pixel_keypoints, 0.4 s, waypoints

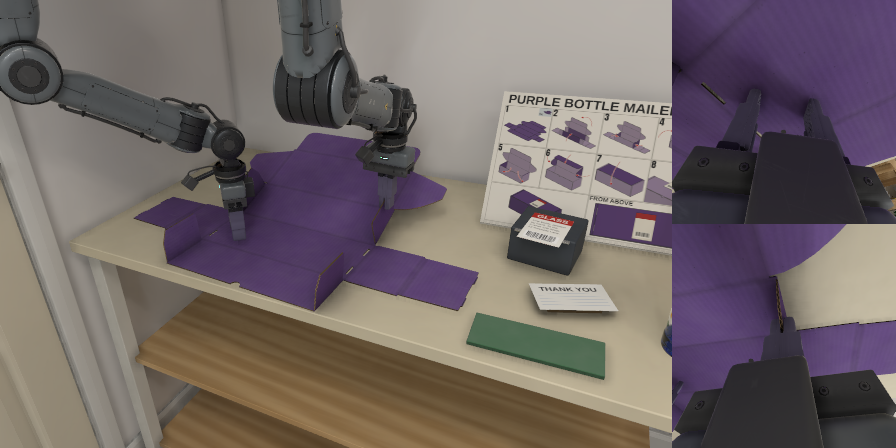R 108 -48 1104, 0 88 48, 88 23 -41, 2. L -221 10 1162, 3 88 47, 27 45 -85, 50. Base. Camera 567, -3 -88 -47

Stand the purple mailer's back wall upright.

R539399448540465474548468476 L395436501403521499400498504 B500500500
